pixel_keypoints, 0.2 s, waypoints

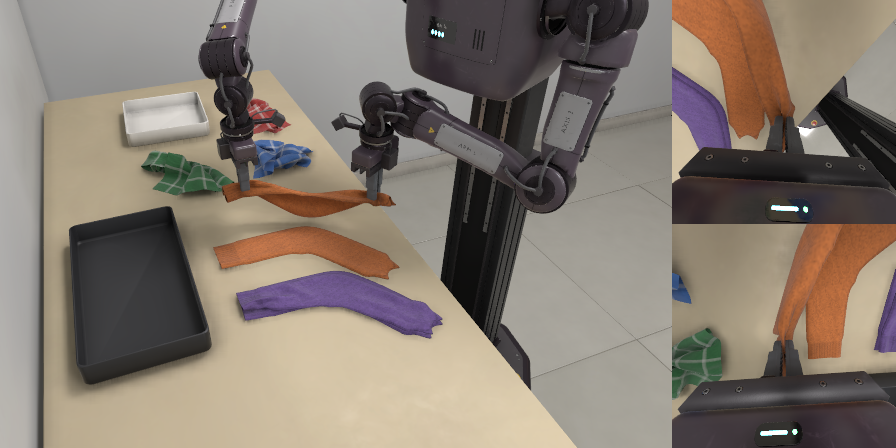R -203 -89 1277, 0 80 60, 38 55 -74, 4. L 81 -68 1248, 0 80 60, 59 -48 65, 4. Base. Camera 803, 0 -80 -60

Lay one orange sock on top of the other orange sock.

R402376504406443505410453502 L539388505539456506532465503 B500500500
